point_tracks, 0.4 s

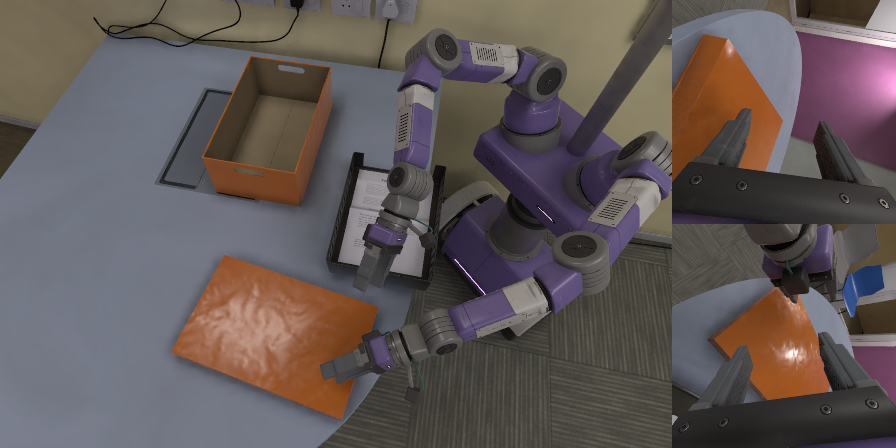R 70 122 931, -35 92 14, -46 -4 -89, 76. L -3 296 887, -91 40 13, -31 -41 -86, 72. Camera 1769, -2 -51 -86
0: (389.7, 228.3, 0.914)
1: (377.0, 279.7, 0.973)
2: (359.0, 283.3, 0.888)
10: (389.1, 350.5, 0.870)
11: (325.8, 369.2, 0.847)
12: (340.1, 374.9, 0.926)

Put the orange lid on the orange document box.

0: (377.8, 244.0, 0.914)
1: (367.8, 293.6, 0.976)
2: (362.4, 305.5, 0.886)
10: (389.2, 350.5, 0.870)
11: (325.9, 369.3, 0.847)
12: (340.2, 374.9, 0.926)
